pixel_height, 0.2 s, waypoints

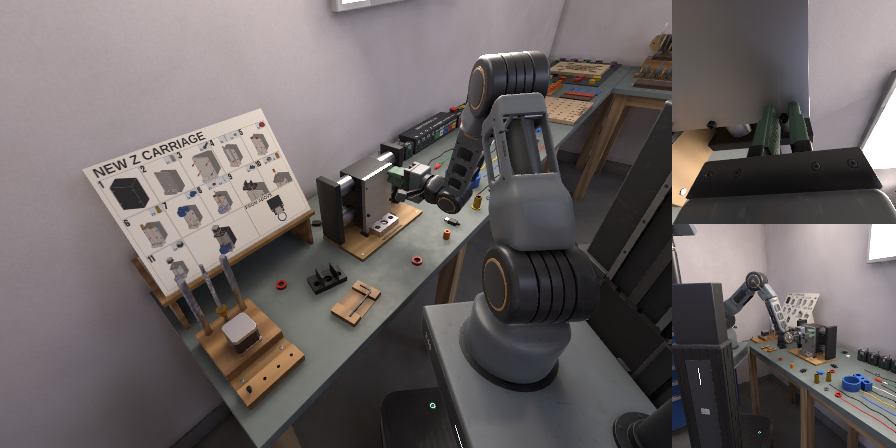R 132 464 826, -71 0 70, -3 -100 -3, 15. Base. Camera 637, -5 61 79, 100 8 0

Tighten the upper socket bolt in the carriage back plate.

R393174172540500460500 B500500500
